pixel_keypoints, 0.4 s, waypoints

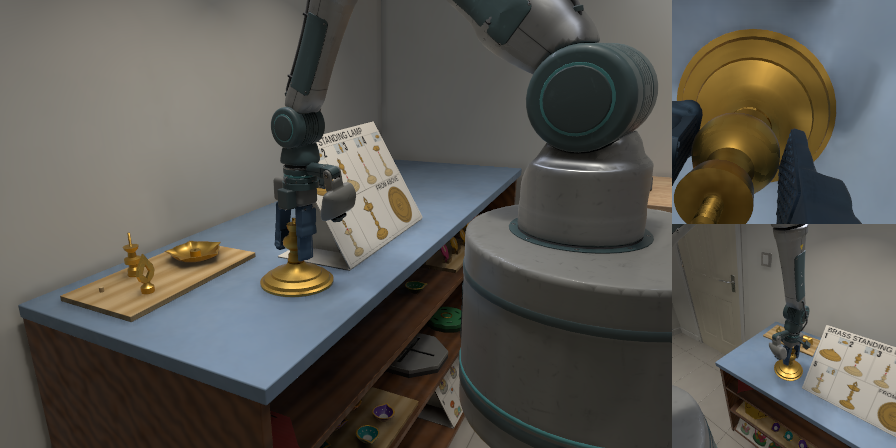R -64 57 1060, 2 95 30, 68 20 -71, 56. Base. Camera 439, -3 -95 -30

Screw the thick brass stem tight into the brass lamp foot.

R469449521453537493490533549 B500500500
